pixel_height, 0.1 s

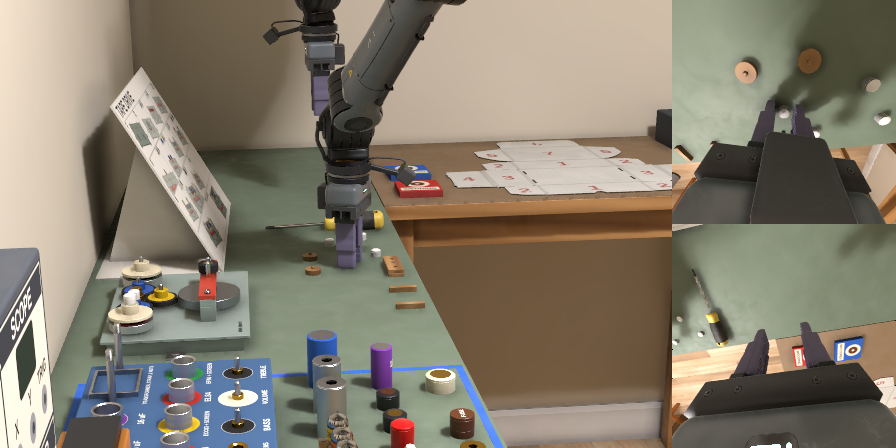R -34 343 2025, 0 100 0, -9 0 100, 46. L 13 512 1626, 0 100 0, 26 0 96, 27. Base. Camera 526, 0 27 96, 100 2 0

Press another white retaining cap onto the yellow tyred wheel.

R320106182 L349256014500500500476
